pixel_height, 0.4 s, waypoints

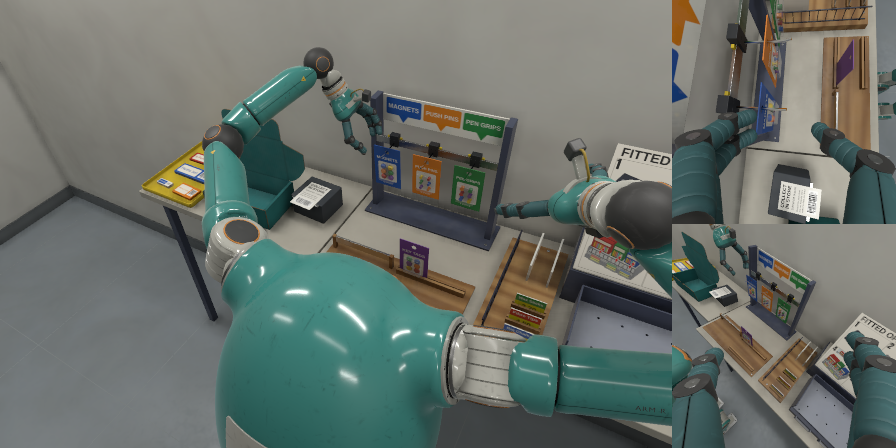R 295 476 571, -2 54 84, 95 -24 18, 126, tips 0 -75 146, 12 74 147, -12 74 147. L 38 676 1069, 48 87 -11, -48 16 -86, 58, tips 0 38 145, 12 -36 147, -12 -37 146. Base. Camera 983, -5 67 74, 100 7 0

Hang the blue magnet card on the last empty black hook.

R549192507 L352150321500500500502t500501500i500499500m500499500 B500500500
